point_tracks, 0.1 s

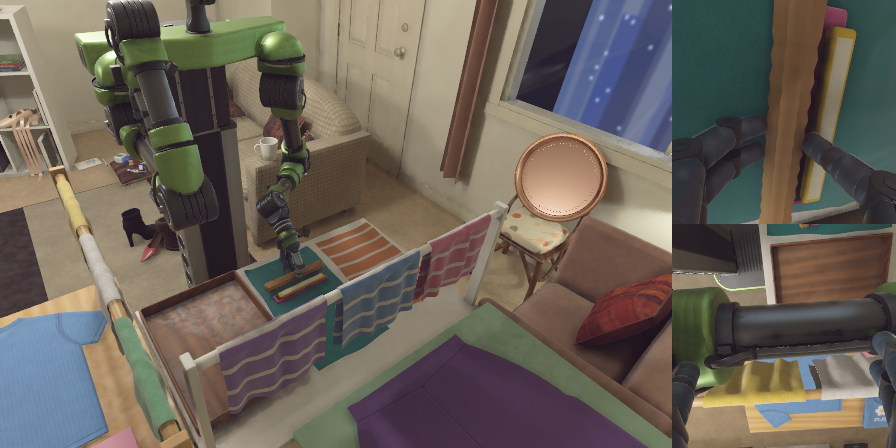R -422 -224 950, -5 80 60, 61 50 -62, 126, tips 0 -75 146, 12 74 147, -12 74 147. L -135 159 1393, 14 92 37, 59 23 -78, 26, tips 0 22 145, 12 -21 147, -12 -21 146. Base. Camera 1004, 5 -80 -59
0: (134.1, 68.4, 0.878)
1: (136.4, 112.1, 0.995)
2: (157.9, 135.0, 0.904)
3: (0.000, -0.075, 0.146)
4: (0.012, 0.074, 0.147)
5: (-0.012, 0.074, 0.147)
10: (287.1, 238.3, 1.348)
11: (297.5, 273.5, 1.375)
12: (290.4, 269.1, 1.411)
13: (0.000, 0.022, 0.145)
14: (0.012, -0.021, 0.147)
15: (-0.012, -0.021, 0.146)
base: (0.000, 0.000, 0.000)

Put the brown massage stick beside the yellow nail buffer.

0: (134.1, 68.4, 0.878)
1: (136.4, 112.0, 0.995)
2: (158.0, 135.0, 0.905)
10: (287.3, 238.5, 1.348)
11: (296.5, 273.0, 1.381)
12: (291.6, 270.0, 1.405)
13: (0.000, 0.013, 0.143)
14: (0.012, -0.011, 0.144)
15: (-0.012, -0.013, 0.144)
